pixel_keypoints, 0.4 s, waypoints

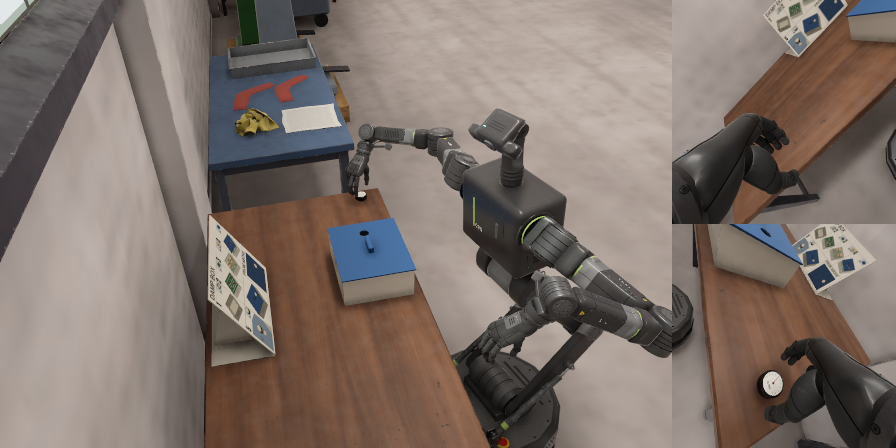R 100 -147 2437, 7 81 58, -57 51 -65, 75, tips 15 2 125, 24 92 125, 6 92 125, -10 41 66, -21 39 59. L 408 315 1476, 7 81 58, 100 -4 -7, 40, tips 15 -19 125, 21 -74 125, 4 -75 125, -12 -75 121, -28 -76 109. Base. Camera 1356, -7 -81 -58

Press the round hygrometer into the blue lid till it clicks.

R522415506528447502519459510t500514500i500482500m500483500r500500499l500500500 L668637500678689500650689500t500500500m500499500l499500501 B500500500
